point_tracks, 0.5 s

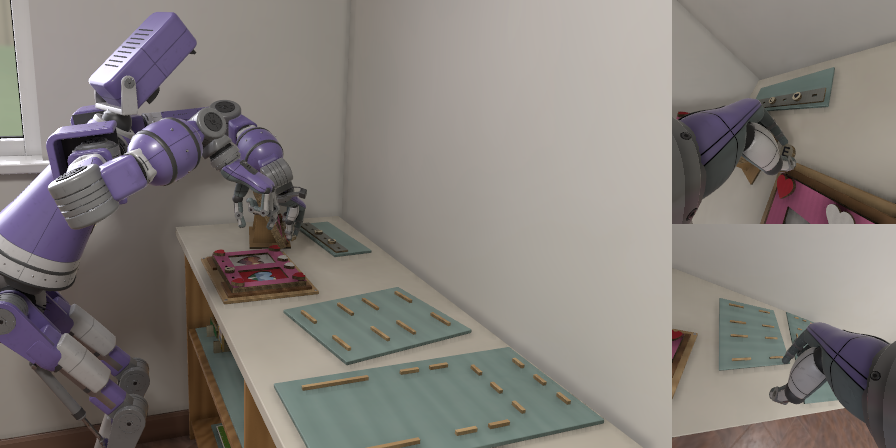R -169 -3 1413, -4 96 29, 99 7 -10, 27, tips 15 18 125, 15 76 126, 6 43 74, -10 40 66. L -124 28 1918, -11 94 32, -39 25 -88, 11, tips 15 -28 125, 15 -64 126, 7 -44 71, -10 -40 63. Base. Camera 661, 4 -96 -29
0: (255.6, 165.7, 1.379)
1: (244.2, 220.7, 1.415)
2: (266.2, 222.3, 1.411)
3: (0.015, 0.018, 0.125)
4: (0.015, 0.076, 0.126)
5: (0.006, 0.043, 0.074)
6: (-0.010, 0.040, 0.066)
10: (295.7, 192.9, 1.880)
11: (289.3, 234.3, 1.904)
12: (294.3, 231.4, 1.932)
13: (0.015, -0.028, 0.125)
14: (0.015, -0.064, 0.126)
15: (0.007, -0.044, 0.071)
16: (-0.010, -0.040, 0.063)
base: (0.000, 0.000, 0.000)

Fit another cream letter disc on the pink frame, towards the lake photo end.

0: (255.6, 165.5, 1.378)
1: (244.3, 220.5, 1.415)
2: (266.3, 222.0, 1.410)
10: (270.9, 201.9, 1.778)
11: (265.4, 244.9, 1.807)
12: (269.1, 242.9, 1.825)
13: (0.015, -0.033, 0.124)
14: (0.016, -0.059, 0.125)
15: (0.007, -0.044, 0.070)
